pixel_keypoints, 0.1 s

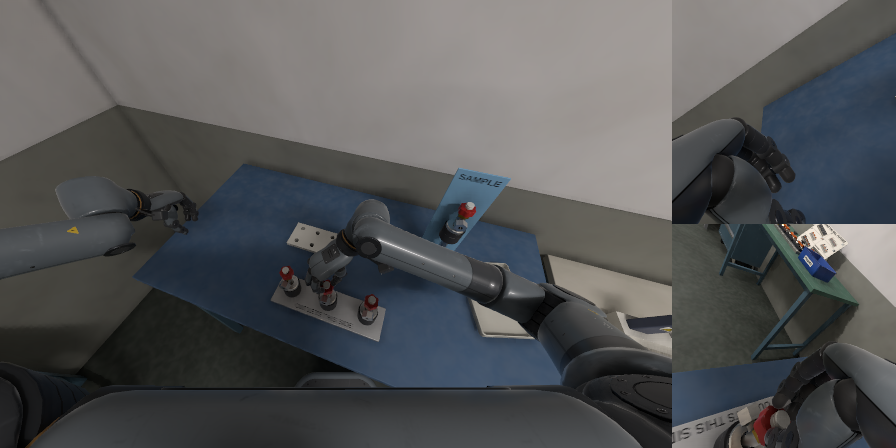R -21 154 575, 0 62 78, -94 26 -21, 17, tips 17 31 123, 25 66 124, 6 64 124, -13 41 61. L -401 -2 603, 0 62 79, -1 79 -62, 27, tips 17 -25 124, 25 -68 124, 6 -69 124, -13 -40 67. Base. Head 0 52. Camera 696, 0 -62 -79

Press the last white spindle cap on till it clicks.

R489553501500583503482592499t500494501i500503500m500505501r500500505 L324449500348508500355487500t500500500i501500500m500500500r500500500 B500500500
